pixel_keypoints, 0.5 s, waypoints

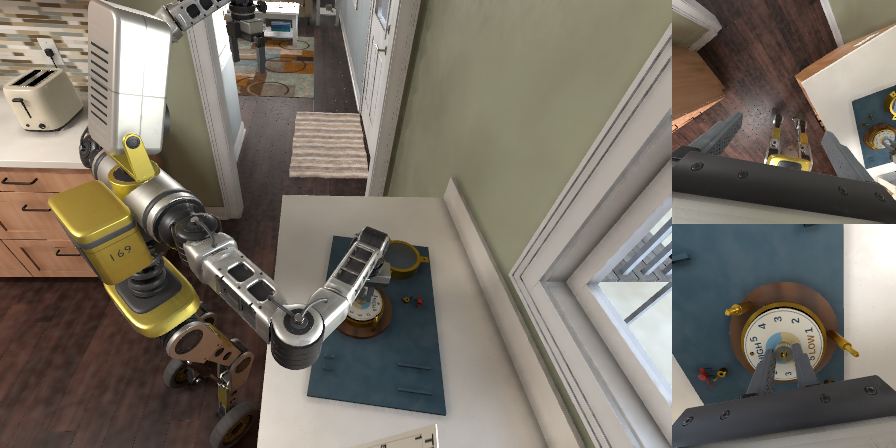R 69 192 925, -6 72 69, -100 -9 1, 25. L -259 -475 1027, -6 72 69, 74 49 -45, 110. Base. Camera 846, 6 -72 -69

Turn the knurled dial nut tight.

R530563500535605504515607496 L407191500426269500399250500
